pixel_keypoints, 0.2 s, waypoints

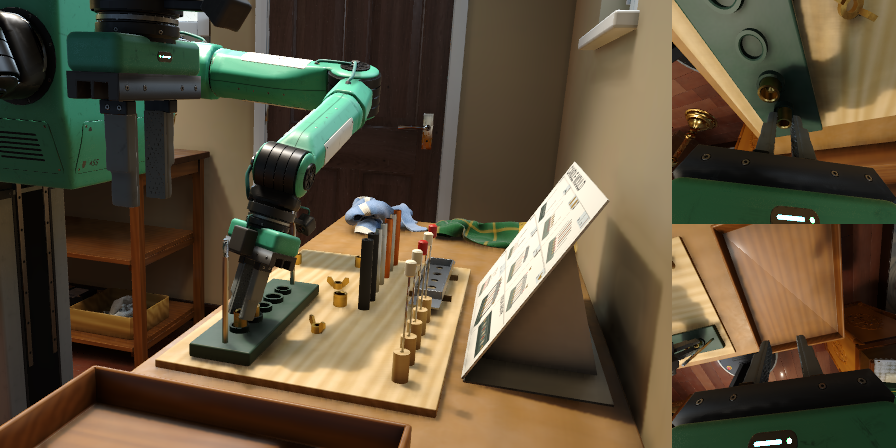R -162 -30 516, -4 97 23, -33 20 -92, 34. L -135 121 882, -29 96 -2, 70 19 -69, 19. Base. Camera 387, 4 -97 -22

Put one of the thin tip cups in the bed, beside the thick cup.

R303222500 L429507502409629509401624494 B500500500
